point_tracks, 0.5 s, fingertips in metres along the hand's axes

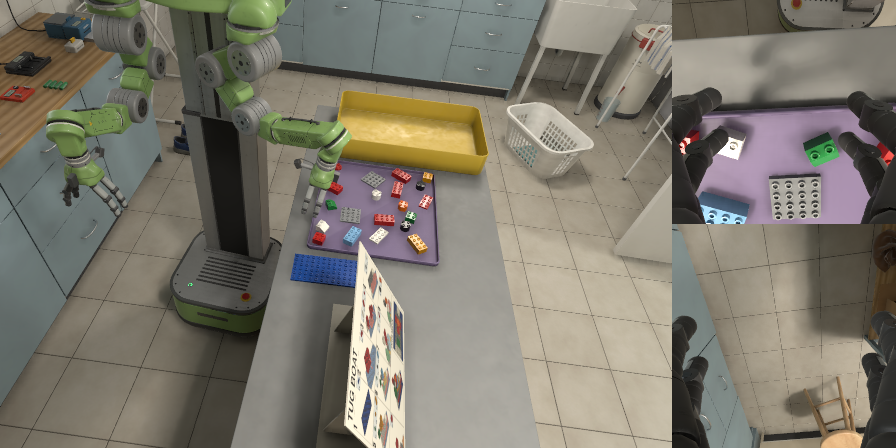R -676 -59 1293, -8 70 71, 98 20 -9, 126, tips 18 -74 147, 18 74 147, -18 74 147, -18 -74 147. L -69 -75 1443, -26 65 71, 19 -69 70, 94, tips 18 55 146, 18 -55 146, -18 -55 147, -18 55 147. Base. Camera 1044, 8 -70 -71
0: (81.7, 168.9, 1.207)
1: (71.1, 197.0, 1.299)
2: (119.4, 207.2, 1.286)
3 thumb: (0.018, -0.074, 0.147)
4 index: (0.018, 0.074, 0.147)
5 middle: (-0.018, 0.074, 0.147)
6 ring: (-0.018, -0.074, 0.147)
10: (322.1, 171.4, 1.358)
11: (316.9, 187.7, 1.483)
12: (308.8, 211.4, 1.404)
13 thumb: (0.018, 0.055, 0.146)
14 index: (0.018, -0.055, 0.146)
15 middle: (-0.018, -0.055, 0.147)
16 ring: (-0.018, 0.055, 0.147)
base: (0.000, 0.000, 0.000)

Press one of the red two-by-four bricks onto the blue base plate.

0: (82.2, 168.7, 1.207)
1: (71.5, 196.8, 1.299)
2: (119.8, 207.1, 1.287)
10: (322.5, 171.5, 1.358)
11: (317.2, 187.7, 1.484)
12: (309.1, 211.5, 1.404)
15 middle: (-0.018, -0.054, 0.147)
16 ring: (-0.018, 0.054, 0.147)
base: (-0.089, -0.013, -0.033)
